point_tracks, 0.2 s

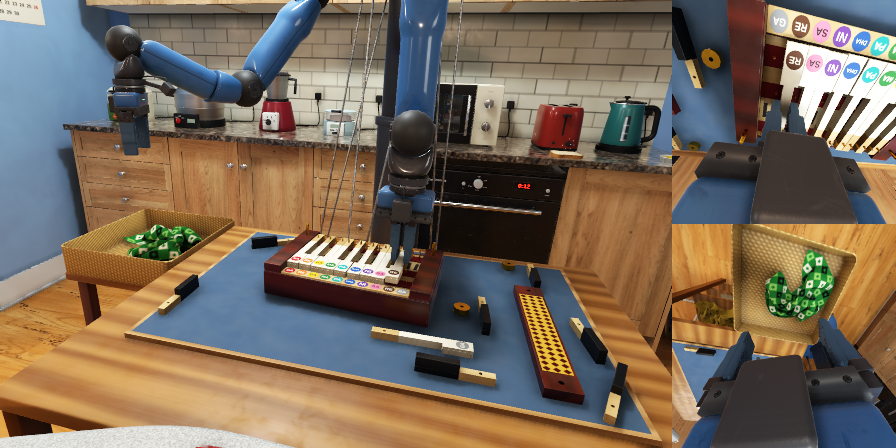R -470 -184 997, -3 94 34, -15 -34 93, 94. L 122 56 785, -3 94 33, -94 -14 30, 12. Base. Camera 401, 3 -94 -33
0: (129.8, 92.3, 0.957)
1: (129.4, 149.4, 0.944)
2: (143.3, 141.5, 1.050)
10: (406.0, 191.0, 0.745)
11: (391.9, 251.7, 0.790)
12: (408.9, 254.5, 0.780)
base: (0.000, 0.000, 0.000)

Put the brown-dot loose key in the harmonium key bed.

10: (405.8, 193.6, 0.746)
11: (393.1, 254.3, 0.791)
12: (407.1, 256.6, 0.783)
